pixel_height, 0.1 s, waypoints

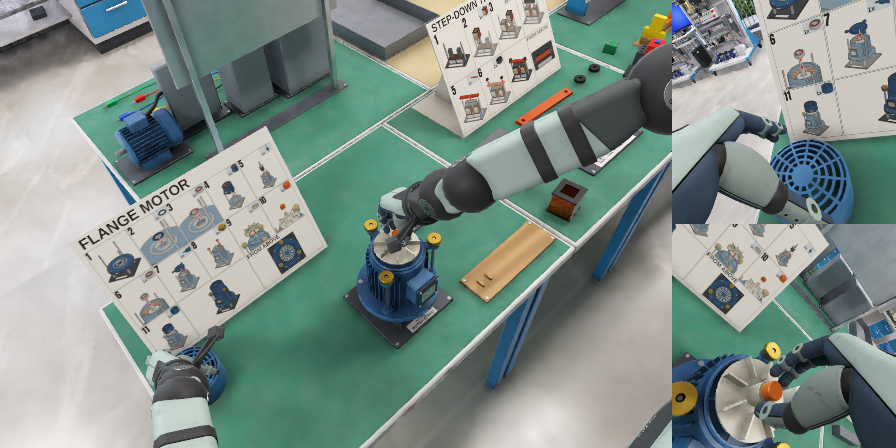R 38 683 537, 0 100 0, -50 0 86, 26, tips 12 20 105, 20 58 106, 6 58 105, -8 34 55. L -337 803 370, 13 91 40, 95 0 -31, 81, tips 12 10 103, 20 -87 105, 5 -90 105, -8 -34 55. Base. Camera 902, -7 77 64, 100 10 0

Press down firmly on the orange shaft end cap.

R394227230500500500500t500499500i500500500m500500500r500500500 L187363098500501500500t500500499i500498500m500501500r500499499 B500500500
